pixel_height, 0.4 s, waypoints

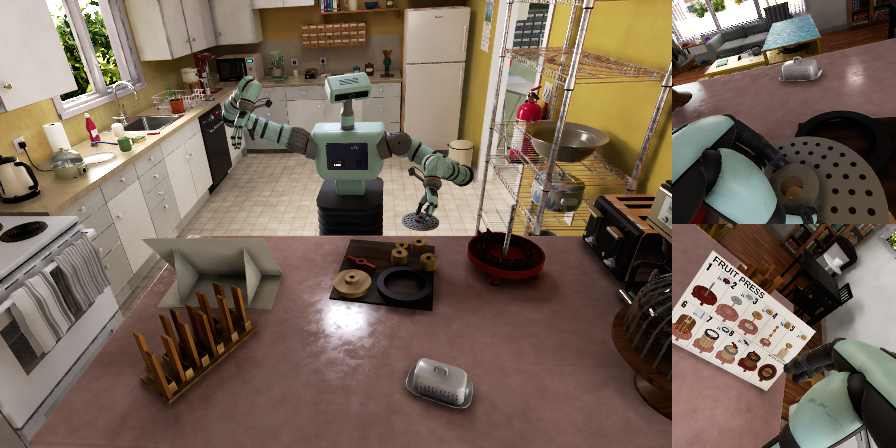R -368 458 1456, 0 100 0, -42 0 -91, 81, tips 13 -10 103, 18 89 104, 3 90 105. L 265 697 1234, -47 87 -15, -31 -1 95, 21, tips 13 -16 104, 12 -62 105, 5 -37 53. Base. Camera 879, -3 50 87, 100 5 0

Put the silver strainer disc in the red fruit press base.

R244141421500499500500 L447206232499467499484t503482496i502518495m500500500 B500500500
